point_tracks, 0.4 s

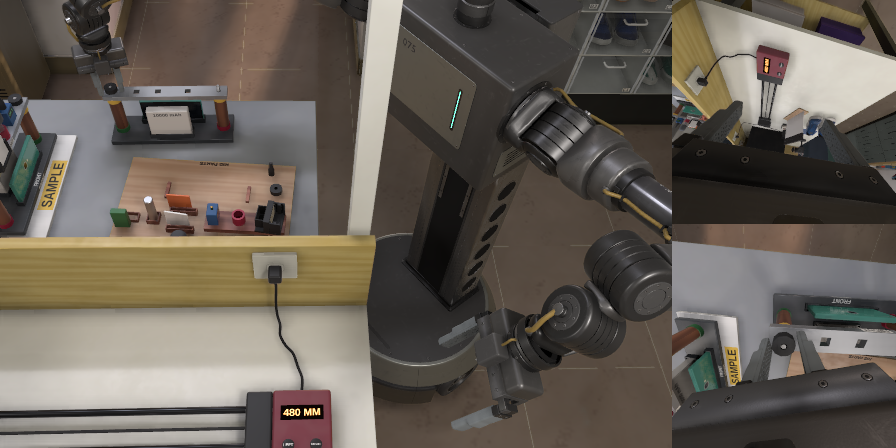R -535 -323 1530, -4 59 81, 94 -26 23, 36. L 166 217 891, -60 49 63, 5 81 -58, 110. Base. Camera 1226, 4 -58 -81
0: (96.4, 46.0, 1.433)
1: (97.6, 89.3, 1.524)
2: (121.6, 84.4, 1.537)
10: (523.1, 348.1, 0.816)
11: (462.4, 426.5, 0.854)
12: (447.6, 336.7, 0.929)
base: (0.000, 0.000, 0.000)

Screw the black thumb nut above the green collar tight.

0: (96.1, 46.2, 1.433)
1: (104.4, 94.8, 1.515)
2: (114.6, 79.2, 1.547)
10: (523.1, 348.1, 0.815)
11: (462.4, 426.6, 0.853)
12: (447.6, 336.8, 0.929)
